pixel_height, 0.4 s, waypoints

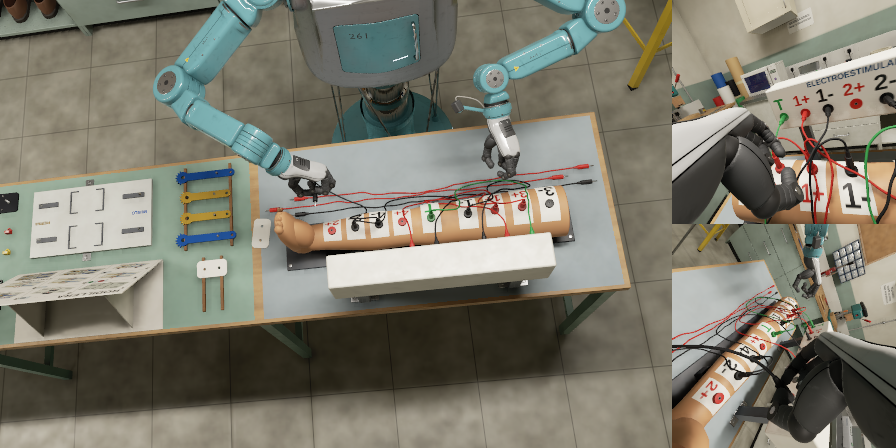R -246 1520 569, 2 92 -39, 100 0 7, 1, tips 17 35 106, 19 57 107, 7 44 66. L 170 1590 634, -20 87 -45, -57 27 78, 8, tips 17 -31 106, 18 -63 108, 6 -43 74. Base. Camera 1808, -12 94 31, 99 13 0

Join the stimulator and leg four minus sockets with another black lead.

R329213285500500500499t500503499i500498499m500500500 L549156184526519462499t500500499i500500500m500500500 B500500500
